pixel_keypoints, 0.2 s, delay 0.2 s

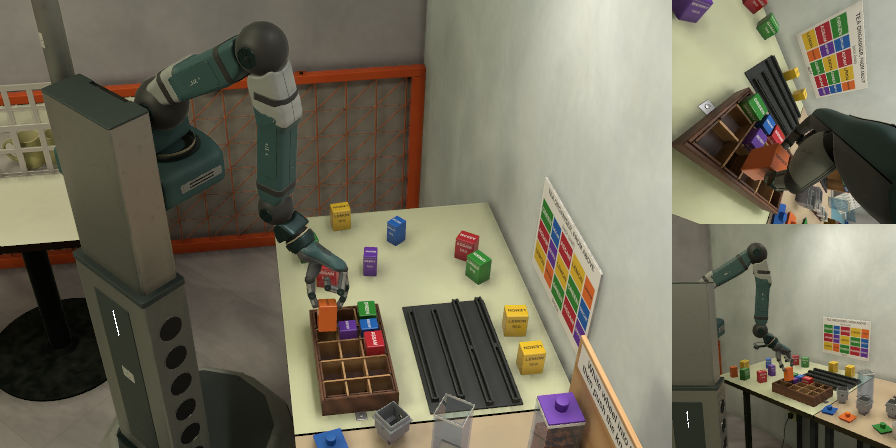R -17 168 1794, -2 98 18, 100 3 0, 22, tips 15 20 124, 15 71 126, 7 44 66. Base. Camera 1356, -2 -80 -60

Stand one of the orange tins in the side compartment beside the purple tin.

R497551508487629511499629511t500506499i501493499m500500500 B500500500
